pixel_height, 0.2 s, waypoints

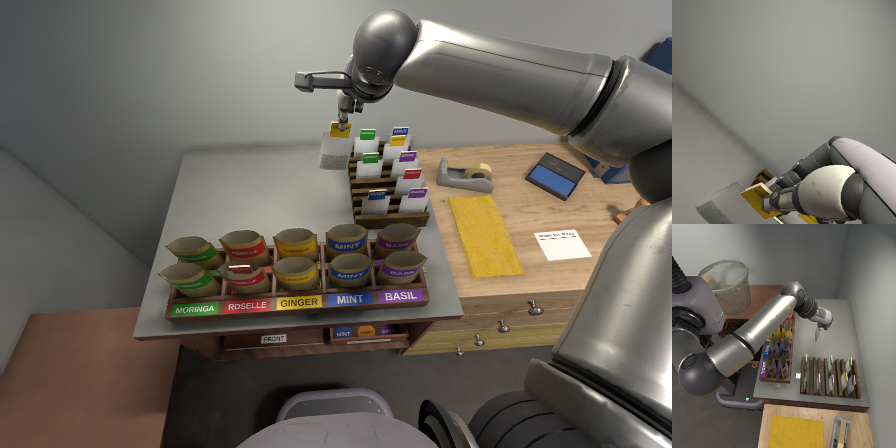R 10 345 430, -16 99 -1, -1 1 100, 0, tips 12 36 105, 14 48 106, 5 37 59, -8 34 52. Base. Head -4 57. Camera 593, 0 84 54, 100 0 0

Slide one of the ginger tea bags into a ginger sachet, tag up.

R319153246499502509501t501512496i502488496m500500498r500500498 B500500500
